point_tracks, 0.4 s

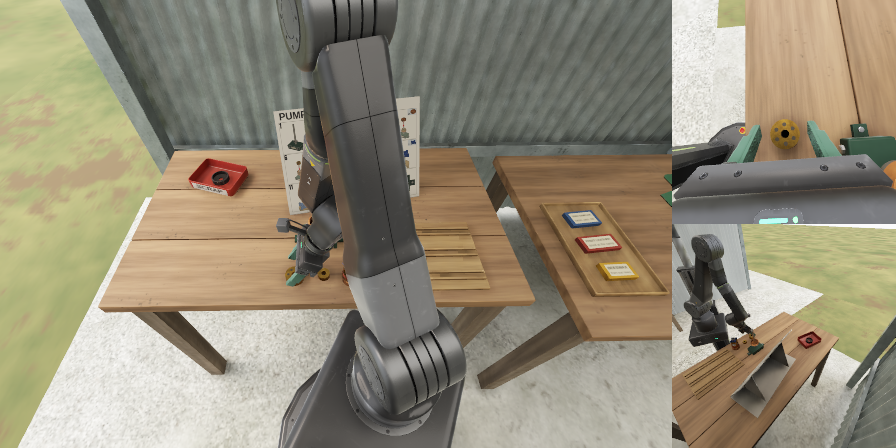R -110 113 775, -50 55 67, -3 -78 63, 65. Base. Head 26 51. Camera 1544, 0 -63 -78
0: (313.3, 243.6, 0.695)
1: (290.5, 283.0, 0.748)
2: (292.6, 253.5, 0.801)
base: (0.000, 0.000, 0.000)
head: (0.455, 0.891)

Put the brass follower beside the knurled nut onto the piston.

0: (313.2, 248.5, 0.711)
1: (291.3, 286.8, 0.764)
2: (293.3, 257.7, 0.818)
